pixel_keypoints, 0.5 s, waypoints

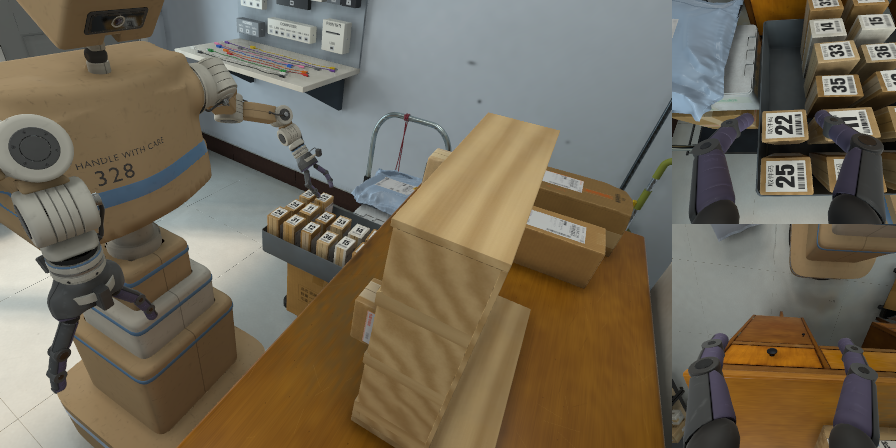R -333 176 583, -9 81 58, 50 -47 73, 126, tips 0 -74 146, 0 74 147. L -44 -130 1478, 54 83 16, -51 47 -72, 72, tips 0 45 146, 0 -44 146. Base. Camera 915, 8 -81 -58

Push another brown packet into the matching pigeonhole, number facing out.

R251590500224734500315631500i500500500 L470424521482469526492457515t500488500i500512500 B501500500
